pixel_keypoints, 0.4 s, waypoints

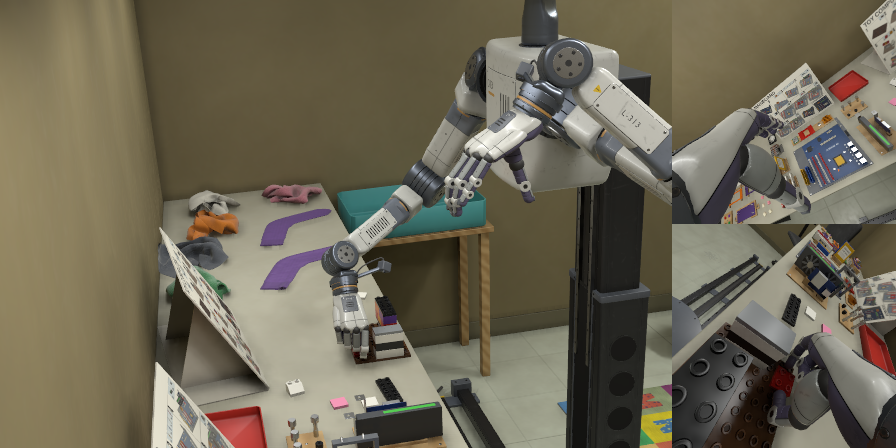R 55 295 1944, 7 94 34, 16 32 -93, 21, tips 17 22 107, 17 70 108, 7 45 63, -10 43 56, -22 41 51. L 231 -36 1269, 7 94 34, 98 -12 14, 96, tips 15 12 123, 21 -106 124, 4 -106 125, -13 -107 122, -28 -104 102. Base. Camera 948, -7 -94 -34

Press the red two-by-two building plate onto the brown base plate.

R519613498520677500524691497t500499500i499503500m500499508r500498506l501498507 L652345500 B500500500
